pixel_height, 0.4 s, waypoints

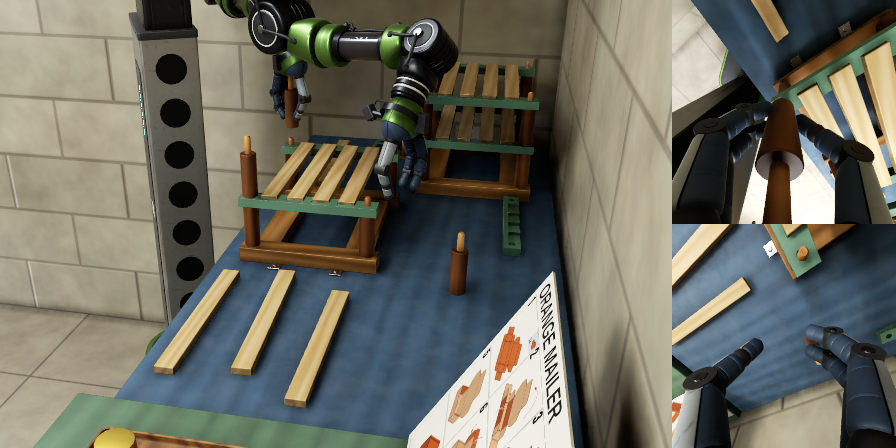R 108 485 1188, -2 100 -2, 62 3 78, 43, tips 0 -31 146, 12 29 147, -12 30 146. L -98 484 1613, 1 100 -1, 65 -2 -76, 20, tips 0 18 144, 12 -19 146, -12 -18 146. Base. Camera 688, 0 43 91, 100 0 0

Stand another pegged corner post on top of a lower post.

R458212159497482502501t500501500i500500500m500500500 L291120190499503500485t500481491i500517493m500517493 B500500500
